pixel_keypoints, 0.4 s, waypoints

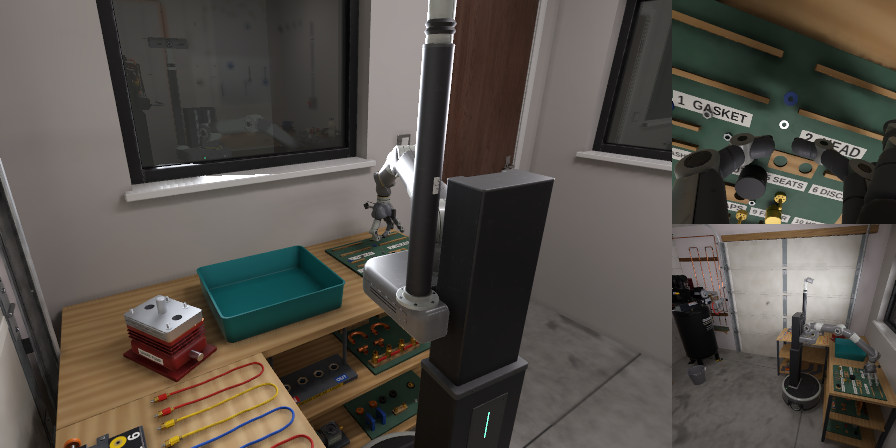R 211 65 1767, 0 94 35, 66 -26 70, 19, tips 0 -23 158, 30 124 157, 0 19 160, -30 123 158. Base. Camera 753, 0 -94 -35

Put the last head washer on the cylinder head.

R546487503t500500499i500501499m500501500r500501499 B500500500
